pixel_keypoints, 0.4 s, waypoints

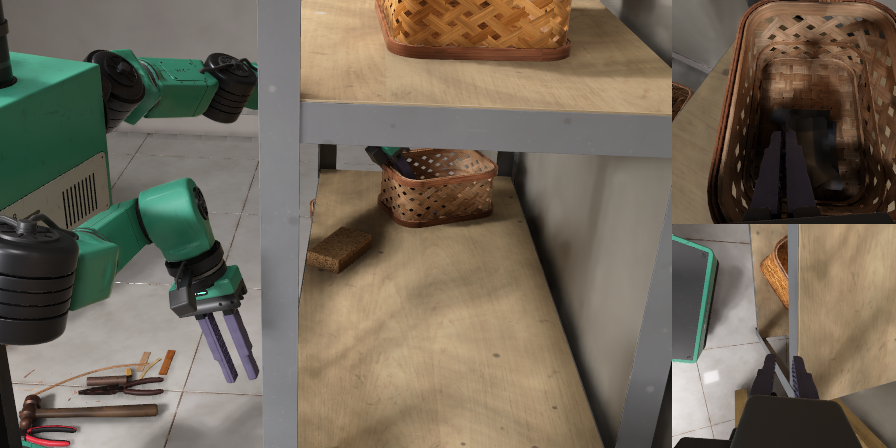R -120 185 1097, 29 88 39, 94 -19 -27, 18. L 155 -77 1722, 48 65 59, 48 37 -80, 3. Camera 1312, 3 -90 -44

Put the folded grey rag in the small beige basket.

R372596500 L554378496583445499573438500
